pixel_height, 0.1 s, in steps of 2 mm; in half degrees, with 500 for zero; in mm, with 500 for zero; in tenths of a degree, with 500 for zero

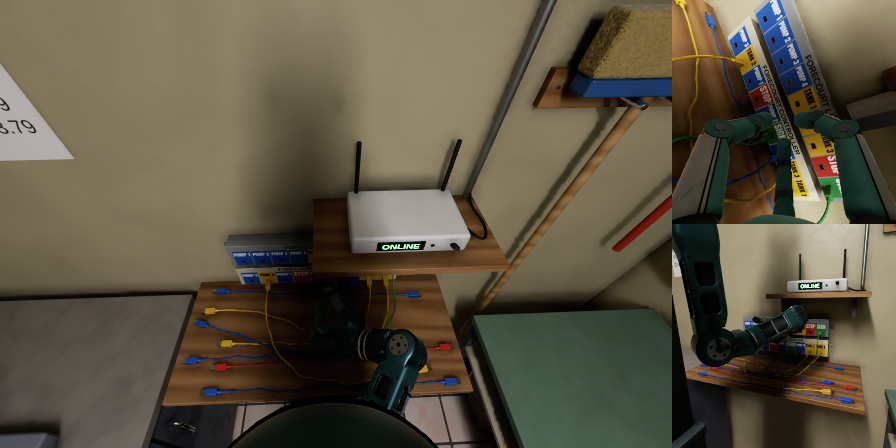R -21 655 359, -45 26 86, 71 -48 52, 30, tips 0 -24 152, 20 11 153, -20 12 152. Base. Camera 1733, 0 73 68, 100 0 0

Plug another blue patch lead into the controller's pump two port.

R305303533496486498501t500500500i501501500m500500500 B500500500
